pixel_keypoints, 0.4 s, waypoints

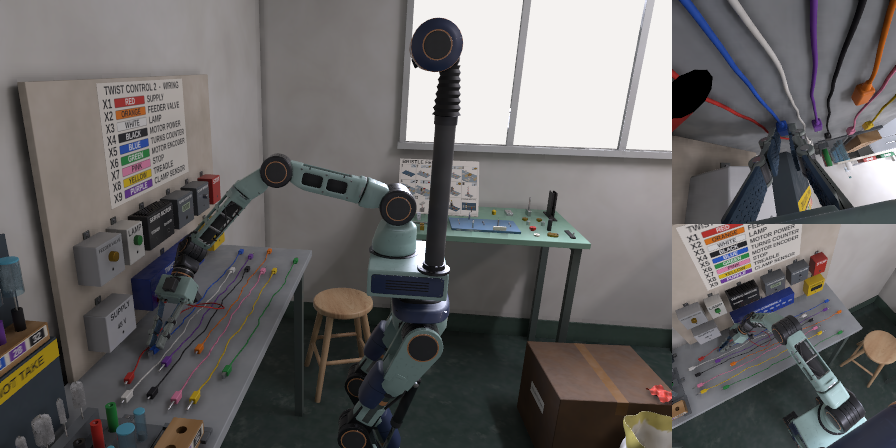R -480 312 1339, -19 83 -52, 97 8 -22, 15. Base. Camera 744, 2 -95 -30

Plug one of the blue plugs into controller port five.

R355547504336603503340602501 B500500500
